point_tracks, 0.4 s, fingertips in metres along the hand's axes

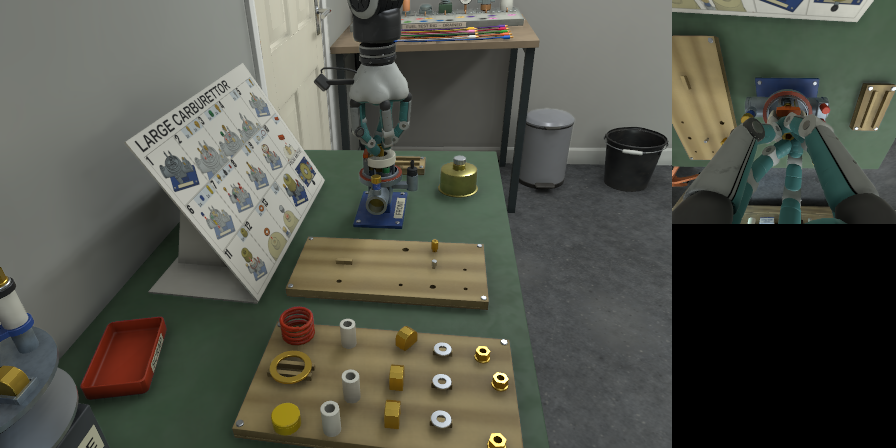R 81 -139 915, 8 86 50, 90 -28 34, 13, tips 0 -10 146, 8 -12 145, 18 -2 144, 9 13 142, -2 10 139. Base. Camera 492, -7 -85 -51
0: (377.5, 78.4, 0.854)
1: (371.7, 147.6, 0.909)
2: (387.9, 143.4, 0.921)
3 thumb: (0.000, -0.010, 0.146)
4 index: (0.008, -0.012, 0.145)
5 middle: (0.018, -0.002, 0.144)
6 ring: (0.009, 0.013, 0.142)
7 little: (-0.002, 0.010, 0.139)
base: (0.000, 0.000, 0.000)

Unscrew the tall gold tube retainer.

0: (376.6, 74.2, 0.854)
1: (370.3, 143.4, 0.910)
2: (387.2, 139.1, 0.922)
3 thumb: (0.000, -0.011, 0.146)
5 middle: (0.019, -0.001, 0.144)
6 ring: (0.007, 0.014, 0.142)
7 little: (-0.004, 0.011, 0.139)
base: (0.000, 0.000, -0.001)
